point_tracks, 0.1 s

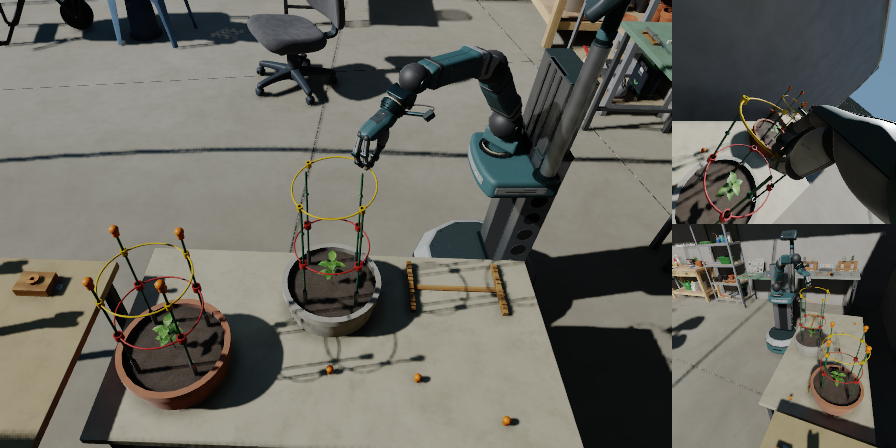R 80 -154 1216, -15 84 53, -80 21 -56, 6, tips 15 35 124, 24 55 125, 7 58 126. Base. Camera 1911, 2 -70 -71
0: (375.7, 117.5, 1.153)
1: (370.4, 161.7, 1.224)
2: (362.6, 163.1, 1.209)
3: (0.015, 0.035, 0.124)
4: (0.024, 0.055, 0.125)
5: (0.007, 0.058, 0.126)
base: (0.000, 0.000, 0.000)

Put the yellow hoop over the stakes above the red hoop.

0: (375.6, 120.4, 1.159)
1: (369.3, 164.5, 1.228)
2: (363.3, 165.6, 1.216)
3: (0.014, 0.044, 0.121)
4: (0.022, 0.050, 0.123)
5: (0.006, 0.050, 0.122)
